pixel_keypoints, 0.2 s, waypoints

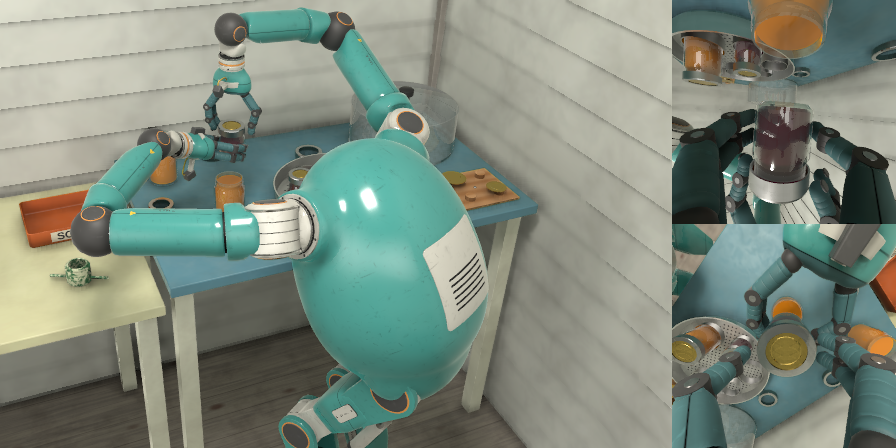R -243 -233 1807, -6 83 56, -96 -20 20, 73, tips 0 -46 146, 12 44 147, -12 44 147. L -253 -188 1835, 60 -8 80, -76 -39 53, 53, tips 0 35 145, 12 -35 147, -12 -35 146. Base. Camera 1058, 5 -83 -55

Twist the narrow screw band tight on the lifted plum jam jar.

R396282500417357499378346500t500500500i500501500m500501500 L358381500387375498403388502t500465487i500529492m500530492 B500500500
